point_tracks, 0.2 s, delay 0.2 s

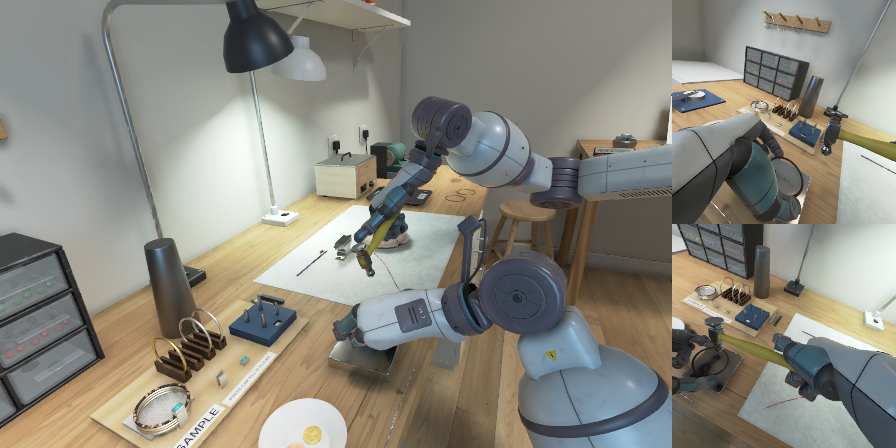R 135 51 691, 23 97 3, -86 18 48, 0, tips 83 118 98, 32 59 91, 7 57 83. L 53 166 564, -19 42 89, 95 -17 28, 45, tips 20 -13 153, 21 -102 154, 8 -55 83. Base. Camera 426, -6 -93 -38
0: (389.7, 189.6, 0.687)
1: (408.0, 248.2, 0.687)
2: (398.4, 249.7, 0.696)
3: (0.083, 0.118, 0.098)
4: (0.032, 0.059, 0.091)
5: (0.007, 0.057, 0.083)
10: (392.8, 311.7, 0.457)
11: (386.1, 321.2, 0.573)
12: (349.0, 331.2, 0.555)
13: (0.020, -0.013, 0.153)
14: (0.021, -0.102, 0.154)
15: (0.008, -0.055, 0.083)
base: (0.000, 0.000, 0.000)

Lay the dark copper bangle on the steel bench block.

0: (389.9, 189.2, 0.687)
1: (408.1, 247.9, 0.686)
2: (398.5, 249.4, 0.696)
3: (0.083, 0.118, 0.099)
4: (0.033, 0.059, 0.086)
5: (0.007, 0.058, 0.078)
10: (392.8, 313.2, 0.459)
11: (382.0, 323.6, 0.573)
12: (353.6, 331.3, 0.559)
13: (0.021, -0.019, 0.153)
14: (0.022, -0.097, 0.154)
15: (0.008, -0.055, 0.084)
